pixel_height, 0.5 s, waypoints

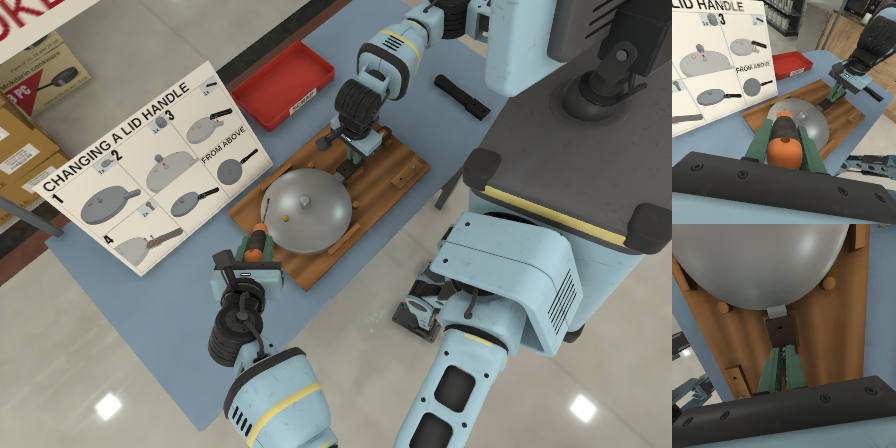R 40 889 508, 0 100 0, -73 0 68, 8. L -150 745 240, 1 53 85, 100 -1 0, 33. Base. Camera 952, 0 94 35, 100 0 0

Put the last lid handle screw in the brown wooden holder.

R379160070500500500492 L257243207500500500468 B500500500
